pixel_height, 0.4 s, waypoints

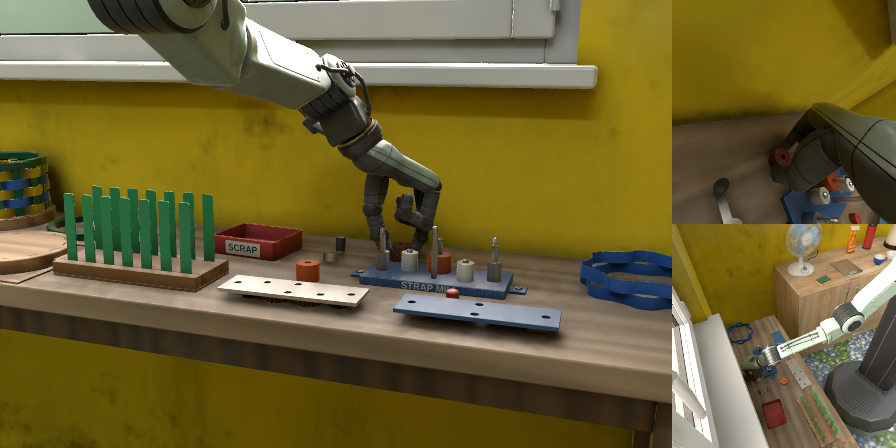R 94 280 1051, 0 100 0, 95 0 31, 14, tips 20 34 148, 20 79 150, 8 54 76, -13 52 67. Camera 304, 0 23 97, 100 0 0

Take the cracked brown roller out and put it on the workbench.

R399243024500500500502t500499500i500501500m500500500r500500500
